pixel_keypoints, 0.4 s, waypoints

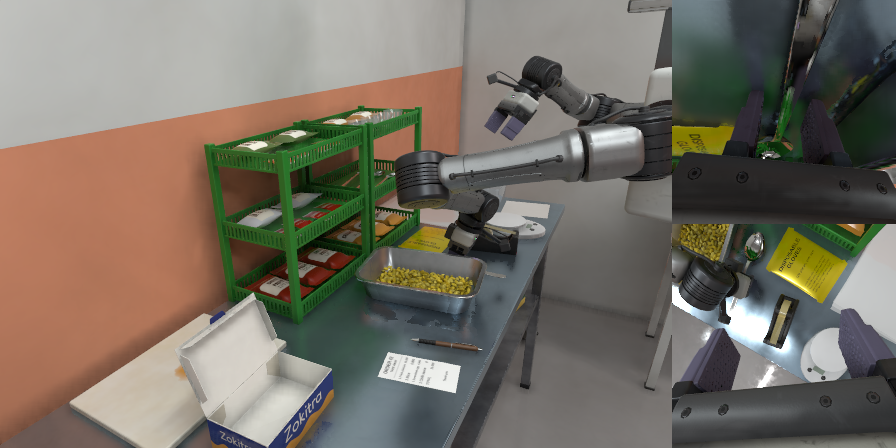R 447 -257 1223, -53 80 27, -10 -37 92, 94. L 317 101 1206, -26 87 41, -48 25 -84, 38. Camera 566, -5 -93 -36

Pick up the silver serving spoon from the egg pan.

R690300500671364500653353500 L632496492615555512617551485
